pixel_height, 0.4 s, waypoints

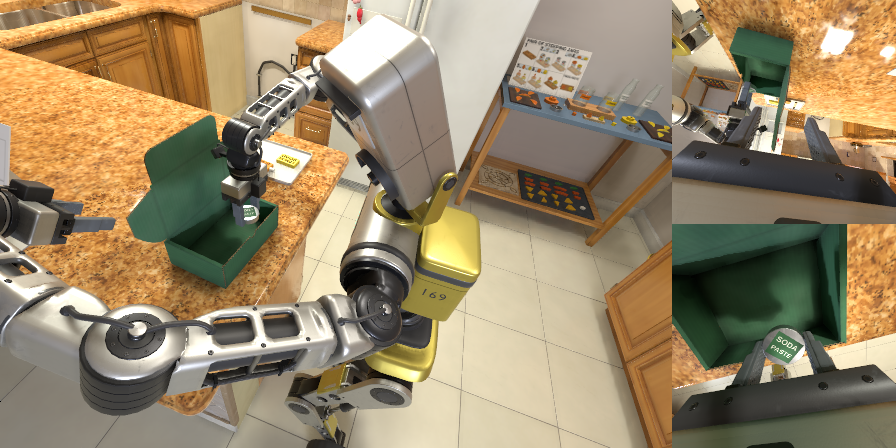R -139 568 593, 0 100 0, 39 0 92, 52. L -354 425 401, 30 65 70, -92 0 40, 60. Base. Camera 677, 9 69 71, 99 -13 0

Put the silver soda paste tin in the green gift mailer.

R245215109499500501493 L089215252
